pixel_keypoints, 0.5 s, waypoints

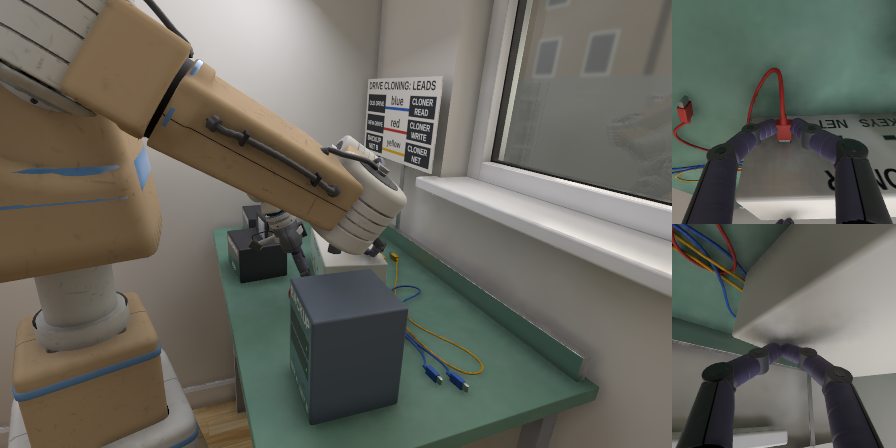R 72 61 850, 34 58 74, -81 -22 54, 0, tips 0 -10 144, 0 4 145. L -61 125 852, 33 87 37, -18 -33 93, 9, tips 0 13 145, 0 -13 146. Base. Camera 446, 4 -94 -33

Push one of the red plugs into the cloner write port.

R514498504534547501524543505t500503500i500497499 L457512503476578498477584508t500476487i500535478 B500500500
